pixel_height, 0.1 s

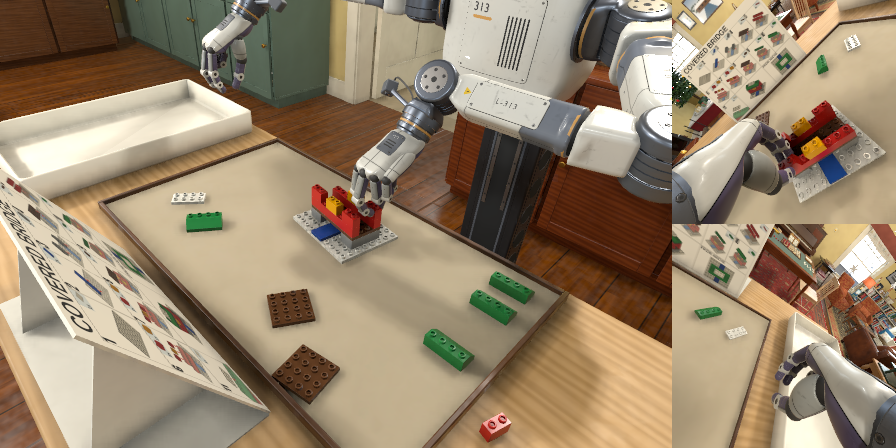R -223 338 969, 0 100 1, -86 0 -52, 17, tips 15 30 124, 24 63 125, 7 63 125, -10 40 66, -21 39 60. L 76 439 663, -1 100 -1, 83 2 56, 11, tips 14 -34 124, 24 -59 125, 6 -59 125, -10 -43 56, -22 -42 51. Base. Camera 519, 2 59 81, 100 -3 0

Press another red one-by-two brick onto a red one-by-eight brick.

R227083181t500500500i500500500m500500500r500500499l500500500 L372205079500500500489t500501500i500501500m500501500r500500500l501500500
